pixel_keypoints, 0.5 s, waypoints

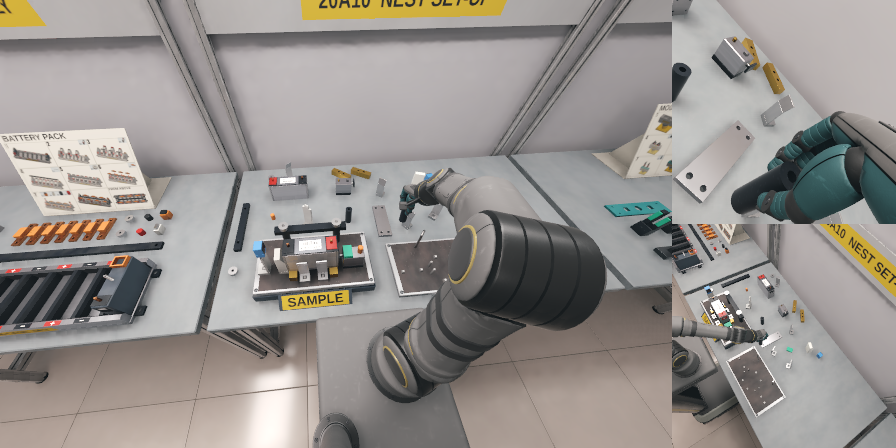R 214 -48 691, 0 61 79, -8 -79 61, 17, tips 11 24 105, 18 53 106, 3 54 107. Base. Head -6 53. Camera 690, 0 -61 -80

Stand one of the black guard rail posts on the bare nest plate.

R610444429596493446591485433t501507498i500496499m501496498 B500500500
